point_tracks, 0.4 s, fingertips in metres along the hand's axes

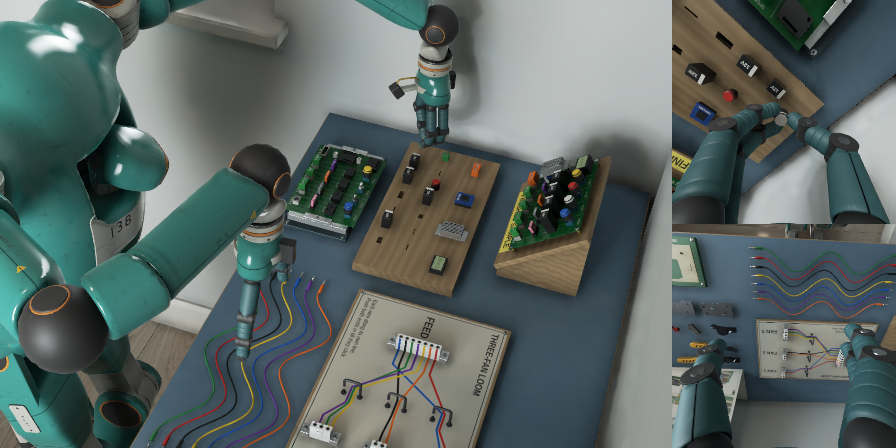R -101 112 1488, -5 73 68, 24 -65 72, 126, tips 0 -75 146, 12 74 147, -12 74 147. L 169 -163 2077, -3 76 65, -32 -62 71, 5, tips 0 11 145, 12 -12 146, -12 -9 146. Base. Camera 1357, 5 -73 -68
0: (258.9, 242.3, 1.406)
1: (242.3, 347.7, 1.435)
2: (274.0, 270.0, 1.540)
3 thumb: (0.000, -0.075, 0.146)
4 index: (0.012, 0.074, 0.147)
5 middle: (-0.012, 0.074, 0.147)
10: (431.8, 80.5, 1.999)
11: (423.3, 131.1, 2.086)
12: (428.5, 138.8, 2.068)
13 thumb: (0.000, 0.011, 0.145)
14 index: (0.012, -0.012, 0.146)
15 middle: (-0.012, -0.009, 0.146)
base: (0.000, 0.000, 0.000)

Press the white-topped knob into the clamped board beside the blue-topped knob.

0: (259.0, 242.5, 1.406)
1: (242.4, 347.9, 1.435)
2: (274.1, 270.1, 1.541)
10: (407.5, 88.8, 1.954)
11: (399.0, 141.1, 2.039)
12: (405.9, 146.7, 2.027)
13 thumb: (0.000, 0.004, 0.142)
14 index: (0.012, -0.005, 0.144)
15 middle: (-0.012, -0.003, 0.144)
